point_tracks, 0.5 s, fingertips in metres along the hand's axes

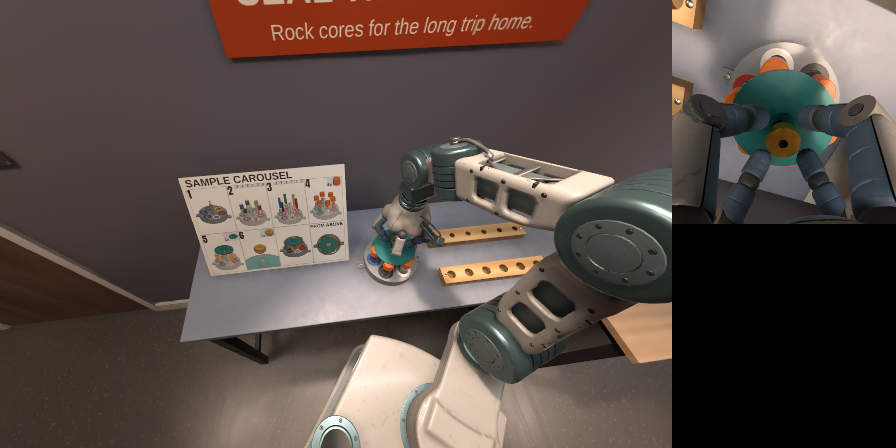R 166 43 678, 0 57 82, -95 -24 17, 42, tips 0 -31 157, 30 0 158, 0 31 158, -31 0 157. Base. Head 31 55. Camera 714, 0 -57 -82
0: (406.7, 211.8, 0.580)
1: (407.9, 241.7, 0.673)
2: (384.9, 235.9, 0.683)
3 thumb: (0.000, -0.031, 0.157)
4 index: (0.030, 0.000, 0.158)
5 middle: (0.000, 0.031, 0.158)
6 ring: (-0.031, 0.000, 0.157)
base: (0.000, 0.000, 0.000)
head: (0.537, 0.963)

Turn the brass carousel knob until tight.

0: (407.1, 211.4, 0.579)
1: (403.5, 231.6, 0.690)
2: (389.4, 245.5, 0.665)
4 index: (0.031, 0.000, 0.158)
